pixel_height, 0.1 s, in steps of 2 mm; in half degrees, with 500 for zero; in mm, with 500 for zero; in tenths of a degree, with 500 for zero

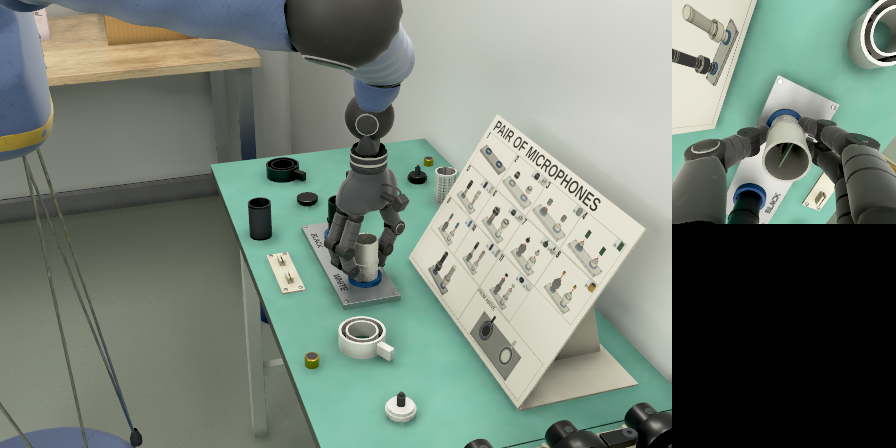R 49 730 1199, -1 100 0, -79 0 -62, 34, tips 0 -29 176, 15 27 178, -15 28 178. Base. Camera 1576, 0 48 88, 100 0 0

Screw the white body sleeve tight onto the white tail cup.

R365262422500548500485t500508498i500494499m500495498 B500500500
